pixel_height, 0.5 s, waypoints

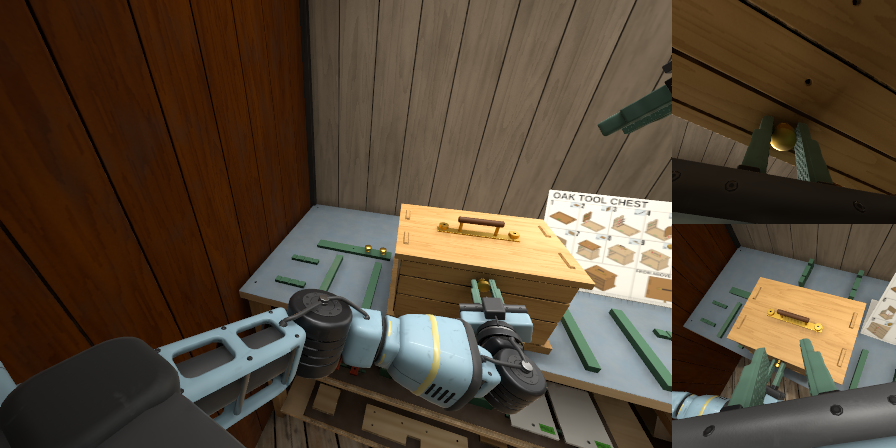R 401 68 388, -21 72 66, 95 0 30, 34. L 322 412 425, 27 -1 96, -93 25 26, 24. Base. Head 30 31. Camera 600, 0 51 86, 100 0 0

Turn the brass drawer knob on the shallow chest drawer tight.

R622123531 L482285189525499586477 B500500500 E499500
